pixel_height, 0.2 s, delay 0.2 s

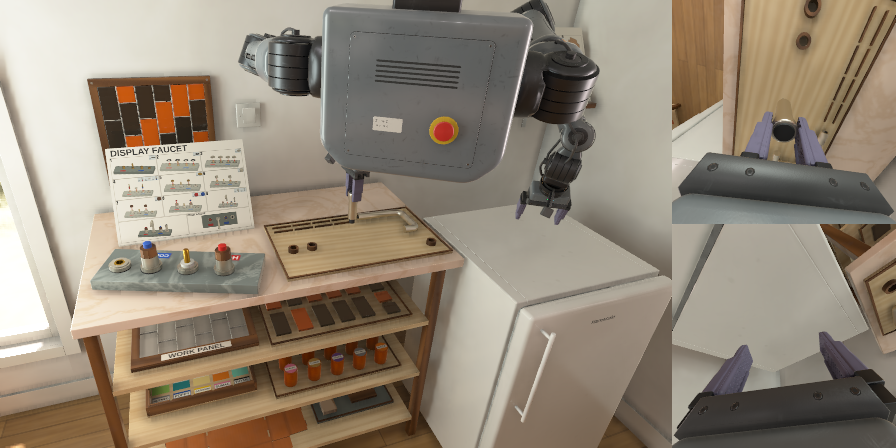R 594 577 1145, 11 88 46, -97 0 23, 94. L 77 581 1248, 0 100 0, -39 0 92, 33. Base. Camera 766, 2 48 88, 100 -4 0

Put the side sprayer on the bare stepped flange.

R537215189 L318193187500492500468 B500500500
